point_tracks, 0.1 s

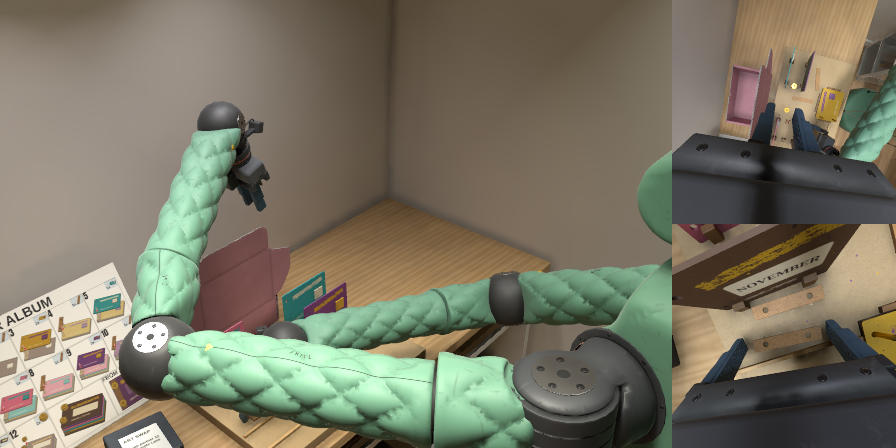R -139 367 1516, -21 68 70, 76 -34 55, 110. L -169 -47 1521, 22 66 72, 74 36 -56, 25. Camera 1942, -2 -86 -51
0: (276.4, 369.5, 1.432)
1: (241.4, 416.2, 1.481)
2: (292.8, 386.5, 1.552)
10: (235.2, 158.2, 1.436)
11: (260.9, 204.3, 1.509)
12: (245.9, 196.6, 1.534)

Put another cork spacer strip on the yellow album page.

0: (276.3, 369.5, 1.431)
1: (249.5, 411.6, 1.491)
2: (285.0, 391.0, 1.540)
10: (235.3, 158.0, 1.435)
11: (261.0, 204.2, 1.508)
12: (246.0, 196.5, 1.534)
